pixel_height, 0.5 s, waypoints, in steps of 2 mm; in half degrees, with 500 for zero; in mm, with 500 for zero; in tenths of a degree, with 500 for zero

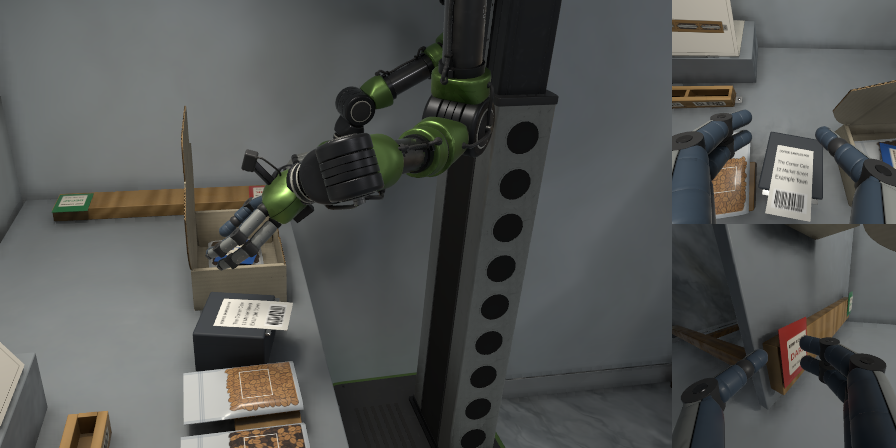R -81 598 1392, -79 60 -12, -59 -80 -9, 32, tips 0 -25 145, 12 24 146, -12 24 146. L -148 443 823, -76 64 -3, -4 0 100, 65, tips 0 41 145, 12 -41 147, -12 -41 147. Base. Camera 1463, 1 45 89, 100 -3 0

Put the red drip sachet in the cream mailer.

R276197419499498503500t500500500i500500500m500500500 L224241510500500500501t500501501i500499500m500499500 B499500500
